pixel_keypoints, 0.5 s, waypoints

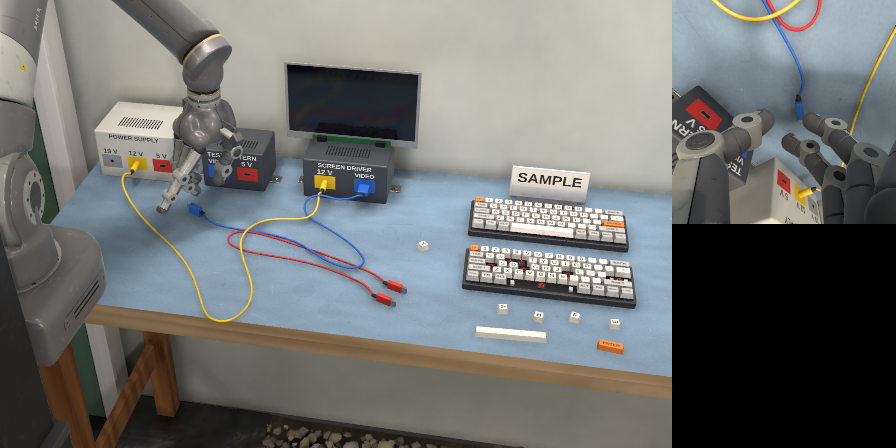R -245 -85 1699, -4 78 63, -75 39 -53, 30, tips 0 -23 176, 30 121 160, 0 31 178, -30 9 177. Camera 1822, 0 -81 -58

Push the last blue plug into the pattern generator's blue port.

R345353507363426506340443501t500500500i500500500m500501500r500498499
